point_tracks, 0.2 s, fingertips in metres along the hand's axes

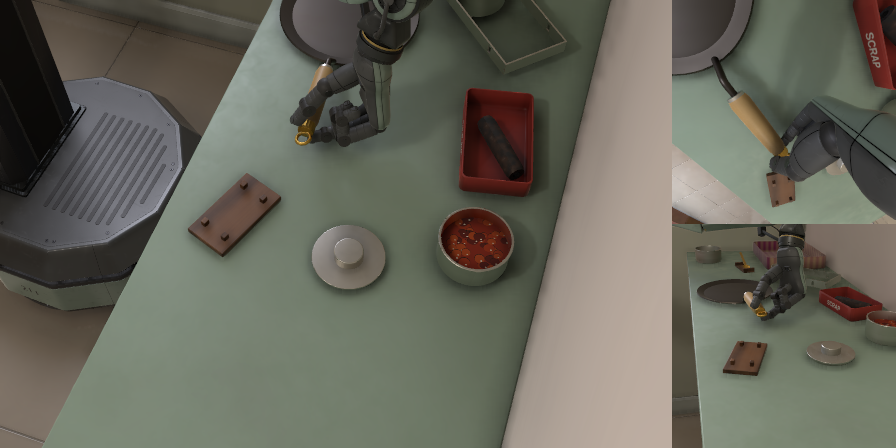R -37 -144 1353, -83 47 30, 55 55 64, 11, tips 22 34 149, 21 74 150, 8 54 76, -14 52 67. Camera 1122, 0 -53 -85
0: (378.2, 84.2, 1.316)
1: (304.3, 119.8, 1.343)
2: (315.9, 132.5, 1.363)
3 thumb: (0.022, 0.034, 0.149)
4 index: (0.021, 0.074, 0.150)
5 middle: (0.008, 0.054, 0.076)
6 ring: (-0.014, 0.052, 0.067)

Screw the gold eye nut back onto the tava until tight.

0: (375.1, 80.9, 1.311)
1: (303.2, 119.5, 1.343)
2: (316.0, 132.1, 1.361)
3 thumb: (0.022, 0.033, 0.149)
4 index: (0.021, 0.073, 0.150)
